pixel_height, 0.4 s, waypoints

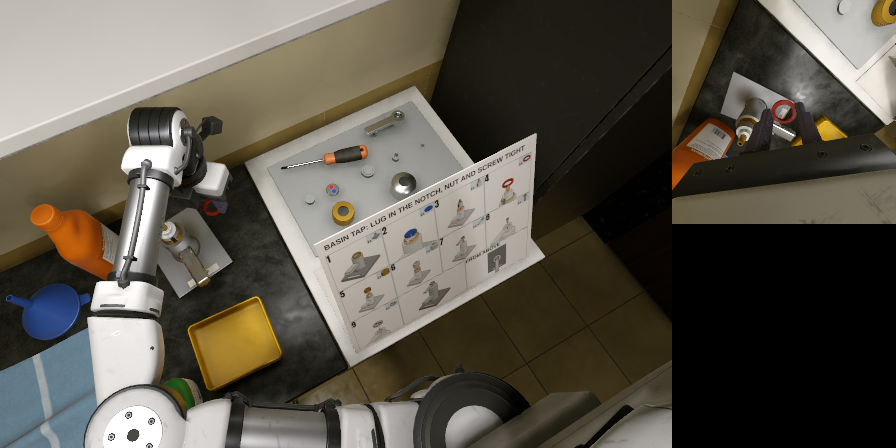R -236 698 331, 2 100 0, 98 -2 -19, 33. Base. Camera 871, -1 92 38, 100 1 0

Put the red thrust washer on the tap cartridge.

R158219172500500500468 B500500500
